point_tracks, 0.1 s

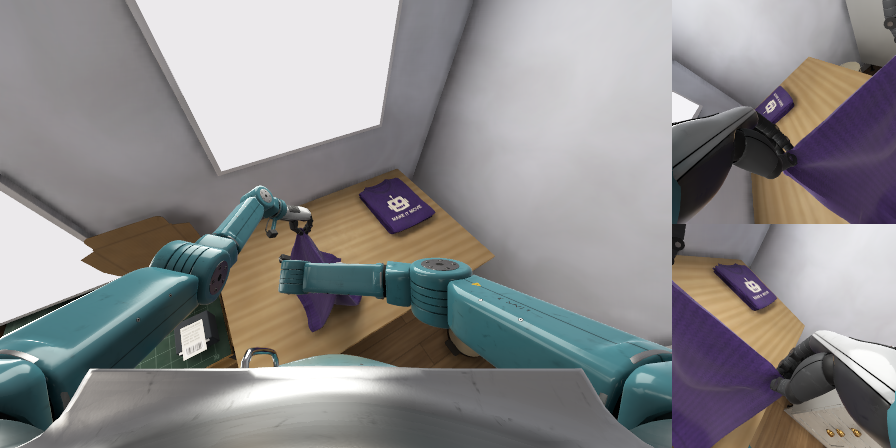R -4 182 672, 0 62 79, 86 -40 31, 2, tips 17 40 123, 21 57 125, 5 57 125. L -117 27 792, 0 62 79, -86 40 -31, 0, tips 17 -41 123, 21 -57 125, 4 -56 125. Base. Head 0 52. Camera 930, 0 -62 -79
0: (333.6, 265.0, 0.578)
1: (330.6, 285.5, 0.669)
2: (337.0, 282.0, 0.676)
3: (0.017, 0.040, 0.123)
4: (0.021, 0.057, 0.125)
5: (0.005, 0.057, 0.125)
10: (297.3, 207.9, 0.697)
11: (299.2, 231.8, 0.789)
12: (304.5, 229.4, 0.795)
13: (0.017, -0.041, 0.123)
14: (0.021, -0.057, 0.125)
15: (0.004, -0.056, 0.125)
base: (0.000, 0.000, 0.000)
head: (0.000, 0.908)

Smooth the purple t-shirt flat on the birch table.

0: (333.6, 261.0, 0.561)
1: (330.8, 282.5, 0.653)
2: (336.7, 279.2, 0.659)
3: (0.020, 0.074, 0.104)
4: (0.020, 0.031, 0.112)
5: (0.005, 0.044, 0.119)
10: (296.4, 203.7, 0.681)
11: (298.5, 228.5, 0.773)
12: (303.7, 226.2, 0.779)
13: (0.021, -0.076, 0.103)
14: (0.019, -0.031, 0.112)
15: (0.005, -0.042, 0.118)
